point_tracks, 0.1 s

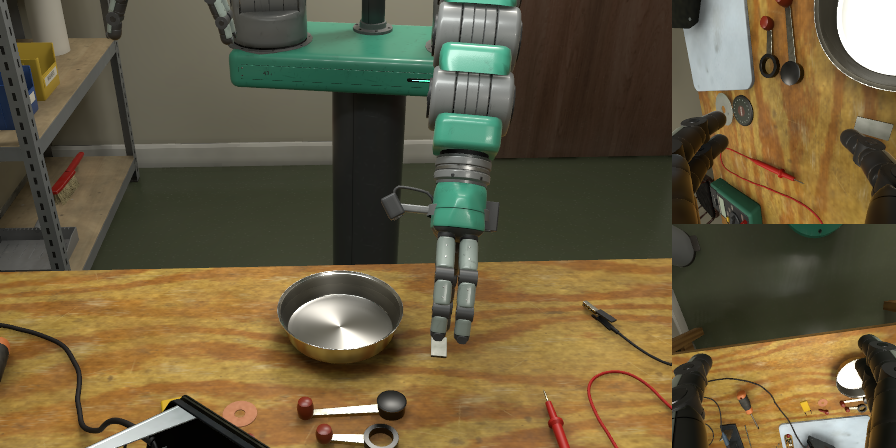R -211 -250 915, 0 85 52, 100 3 -5, 126, tips 0 -75 146, 12 74 147, -12 74 147. L 117 104 756, -12 99 -7, 8 8 99, 102, tips 0 60 146, 12 -59 147, -12 -59 147. Camera 1333, 0 -85 -52
0: (157.8, -72.0, 0.852)
1: (114.1, 27.1, 0.918)
2: (226.6, 28.8, 0.911)
3: (0.000, -0.075, 0.146)
4: (0.012, 0.074, 0.147)
5: (-0.012, 0.074, 0.147)
10: (457.5, 209.2, 0.765)
11: (442.0, 318.3, 0.817)
12: (450.0, 324.5, 0.696)
13: (0.000, 0.060, 0.146)
14: (0.012, -0.059, 0.147)
15: (-0.012, -0.059, 0.147)

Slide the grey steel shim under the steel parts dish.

10: (474.0, 198.6, 0.762)
11: (448.5, 301.7, 0.821)
12: (454.1, 315.4, 0.713)
13: (0.000, 0.055, 0.146)
14: (0.012, -0.049, 0.147)
15: (-0.012, -0.049, 0.147)
